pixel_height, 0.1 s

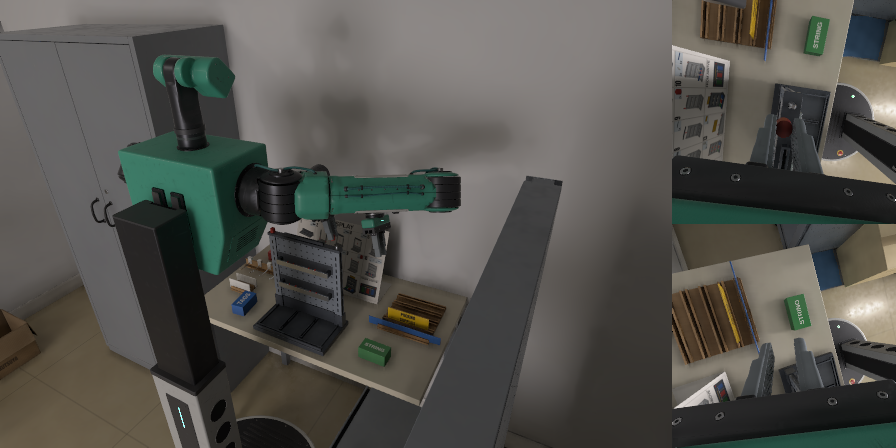R 120 798 1264, 12 92 -38, -56 -25 -79, 22. L -39 751 1312, 21 97 -12, -51 1 -86, 17. Base. Camera 1149, -2 48 88, 100 4 0

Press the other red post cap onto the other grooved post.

R380251351500500500500 L333233403500498500483 B500500500
